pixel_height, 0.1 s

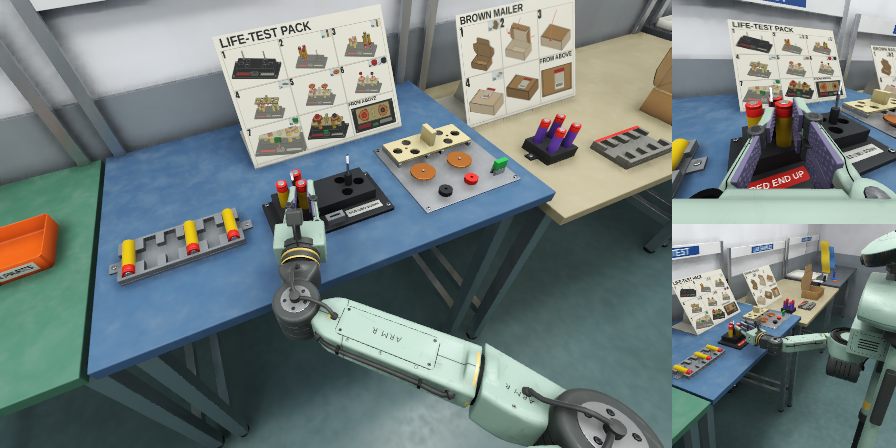R -90 439 476, -5 0 100, 100 0 5, 21. Base. Camera 517, -4 74 67, 100 5 0

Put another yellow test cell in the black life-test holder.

R301195075500500500496 B500500500
